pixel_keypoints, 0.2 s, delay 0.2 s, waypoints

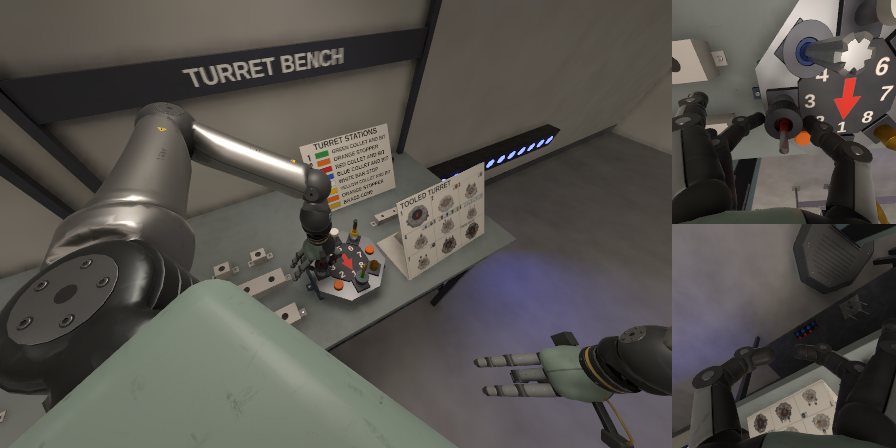R 393 315 454, -6 64 77, -100 -6 -3, 18, tips 0 -19 129, 23 102 129, 0 18 131, -23 102 129. L -46 130 714, 1 64 77, 96 -23 18, 43, tips 0 31 144, 23 -87 140, 0 -30 146, -23 -88 140. Base. Head 32 50. Camera 753, 0 -64 -77

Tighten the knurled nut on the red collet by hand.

R745718498703730499682729499t500500500i500500500m500501500r500500500 L482527500490546520479573479t500500500i500486490m500500500r500486490 B500500501 E496500
